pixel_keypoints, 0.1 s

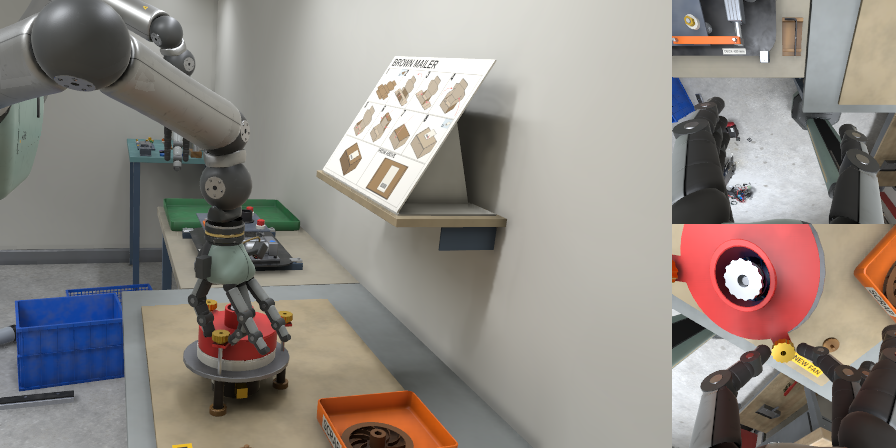R -179 167 1032, -7 97 23, 87 17 -46, 30, tips 0 -25 145, 23 102 129, 0 23 146, -23 96 135. L -395 -160 1636, -8 97 23, 24 24 -94, 126, tips 0 76 145, 23 -74 147, 0 -74 147, -23 -74 147. Base. Camera 572, 8 -97 -23

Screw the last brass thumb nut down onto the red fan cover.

R388548500375653499395662501t500506500i500500500m500495500r500507494 L342330500342410500341396500 B500500500
